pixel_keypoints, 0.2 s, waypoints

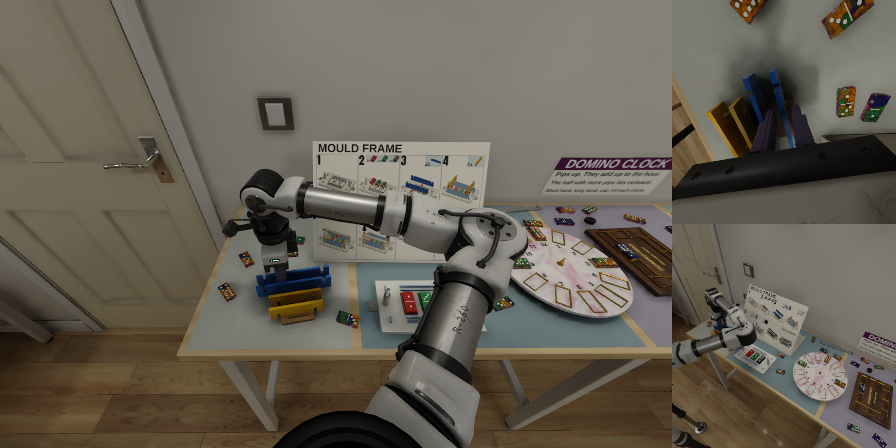R -126 112 614, 0 75 66, -18 -65 73, 22. Base. Head 6 41. Camera 1385, 0 -75 -66

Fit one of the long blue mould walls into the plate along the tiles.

R437517505445582505444561504 B500500500
